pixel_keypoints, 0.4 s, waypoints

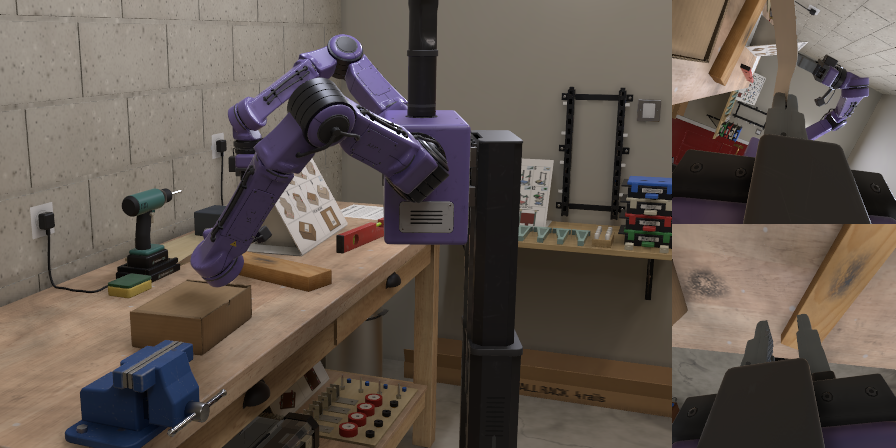R -209 -50 2059, 0 98 22, 5 -22 98, 28. L -223 40 1725, -5 -12 99, -25 -96 -13, 0. Base. Camera 1487, 0 -98 -22

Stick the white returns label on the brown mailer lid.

R400407476399485478400483466 L373575508377556508381570507 B500500500
